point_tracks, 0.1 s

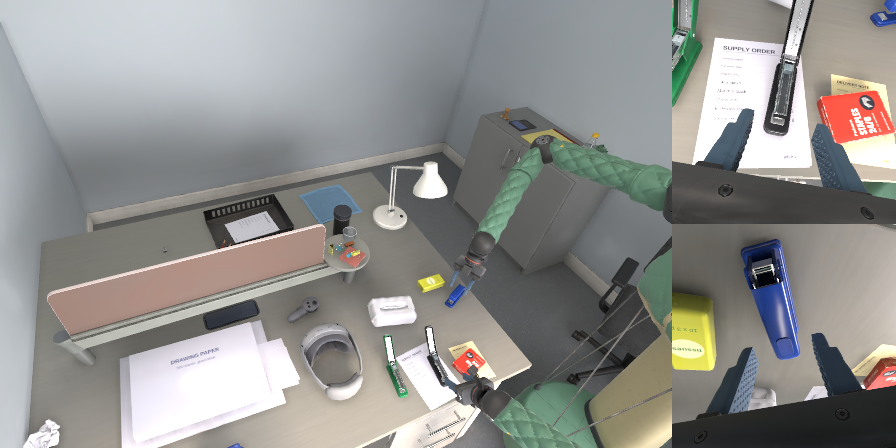R 489 254 1659, -34 87 36, 76 47 -44, 52. L 393 506 1352, -27 0 96, 95 -15 27, 56. Base. Camera 1345, 7 -73 -68
0: (471.2, 261.5, 1.616)
1: (449.6, 281.8, 1.675)
2: (465.8, 291.7, 1.643)
10: (478.3, 393.2, 1.236)
11: (466.0, 375.5, 1.362)
12: (445.6, 381.5, 1.341)
base: (0.000, 0.000, 0.000)

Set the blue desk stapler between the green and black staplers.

0: (468.2, 266.6, 1.607)
1: (446.5, 286.8, 1.666)
2: (462.7, 296.8, 1.634)
10: (478.1, 393.4, 1.236)
11: (465.9, 375.7, 1.362)
12: (445.5, 381.7, 1.341)
base: (0.000, 0.000, -0.001)
